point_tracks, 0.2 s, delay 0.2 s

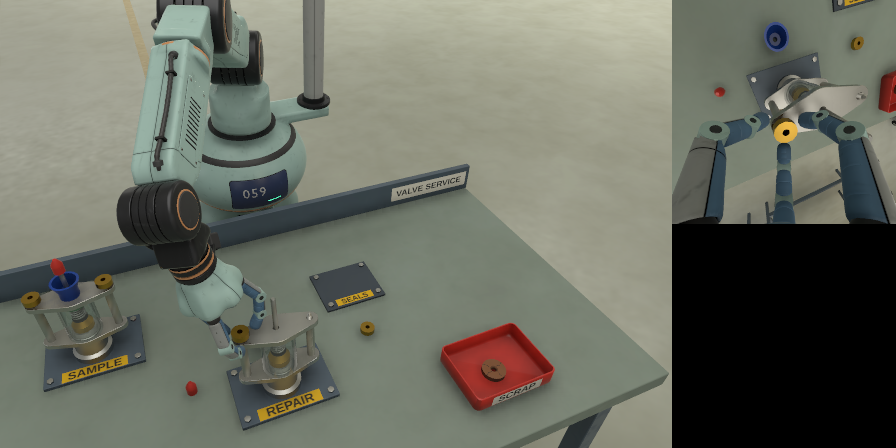R -148 166 771, 24 71 66, 89 10 -44, 39, tips 0 -28 147, 24 14 146, -24 14 147. Base. Camera 1566, 0 -79 -61
0: (204.9, 282.0, 0.691)
1: (221.9, 328.3, 0.784)
2: (253.5, 336.1, 0.758)
3: (0.000, -0.028, 0.147)
4: (0.024, 0.014, 0.146)
5: (-0.024, 0.014, 0.147)
base: (0.000, 0.000, 0.000)

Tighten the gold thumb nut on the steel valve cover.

0: (205.1, 281.7, 0.692)
1: (222.9, 340.9, 0.765)
2: (251.6, 323.0, 0.777)
3: (0.000, -0.023, 0.145)
4: (0.018, 0.010, 0.144)
5: (-0.019, 0.011, 0.145)
